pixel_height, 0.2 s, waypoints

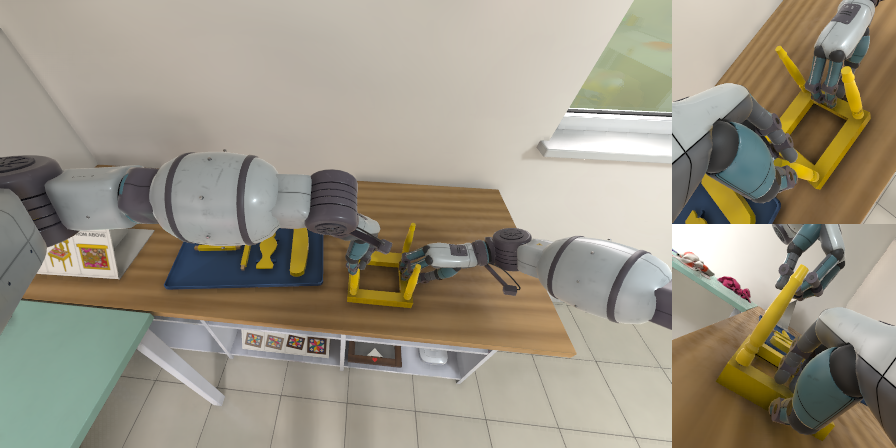R 208 650 429, -56 82 6, -82 -57 7, 18, tips 21 38 153, 30 77 154, 6 76 154. L 44 529 381, -11 98 -14, -50 -18 -85, 2, tips 23 -47 153, 34 -72 154, 9 -67 154. Base. Head 6 46. Camera 685, 0 72 70, 100 0 0

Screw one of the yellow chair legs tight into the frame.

R411277028499500499496t500500500i500500500m500493499 L353263155498546498498t500486496i499507498m499505497 B500500500
